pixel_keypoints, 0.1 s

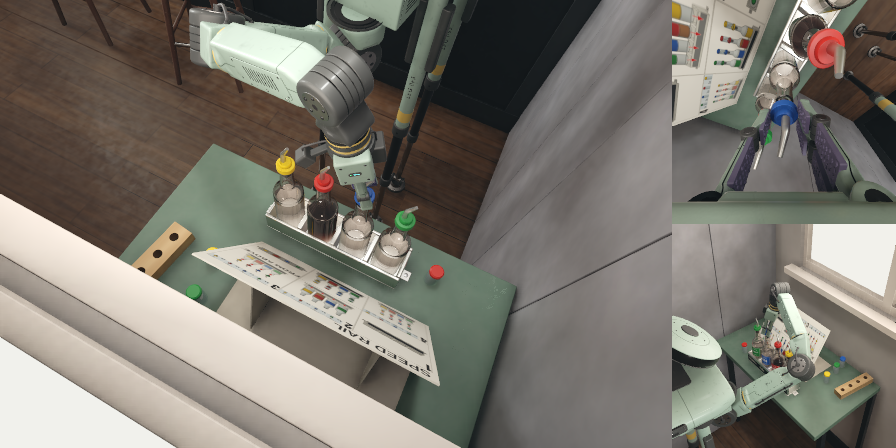R 50 -57 672, 21 42 88, -5 -90 44, 33. Base. Camera 847, 5 -44 -90

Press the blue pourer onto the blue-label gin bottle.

R515400529527465536525450514 B500500500
